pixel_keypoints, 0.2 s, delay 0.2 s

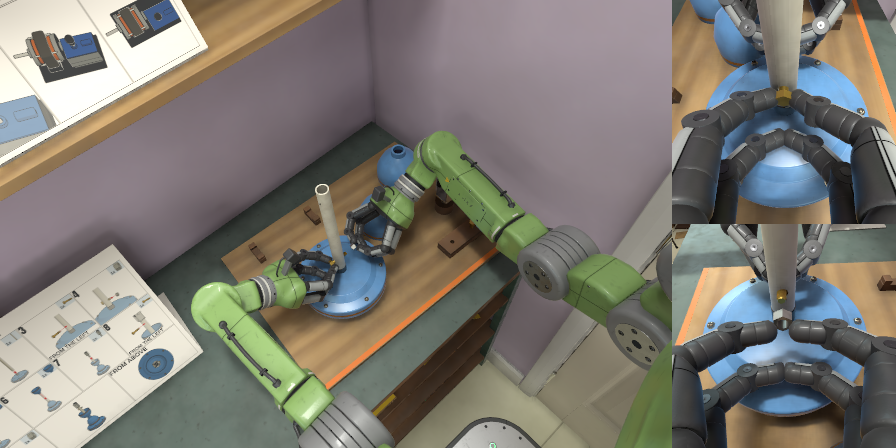R 46 53 975, -62 76 19, -60 -61 52, 7, tips 18 -12 130, 18 12 131, -18 6 131, -18 -6 131. L -19 95 948, 71 -17 69, 61 64 -47, 6, tips 18 10 146, 18 -12 146, -18 -4 145, -18 5 145. Base. Camera 1786, -12 -56 -82

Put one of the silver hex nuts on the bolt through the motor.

R557471500523541502517533498t500502499i500496498m500496498r500504498 L444589500494573503488563499t501471483i501542471m500537471r500464472 B500500500
